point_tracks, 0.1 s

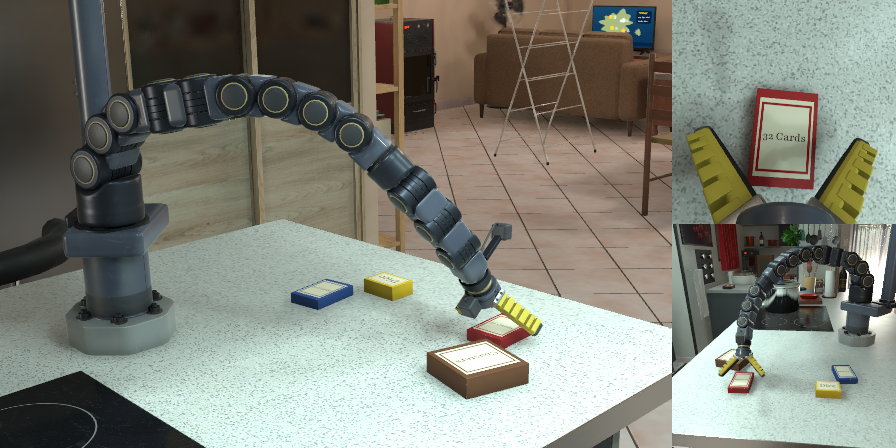R 248 145 1427, 44 64 62, 71 17 -68, 88. Camera 1455, -3 -96 -27
0: (471.0, 270.8, 1.352)
1: (470.3, 311.0, 1.464)
2: (529.8, 328.3, 1.390)

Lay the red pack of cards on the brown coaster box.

0: (472.6, 275.1, 1.356)
1: (482.8, 318.1, 1.454)
2: (520.2, 328.7, 1.407)
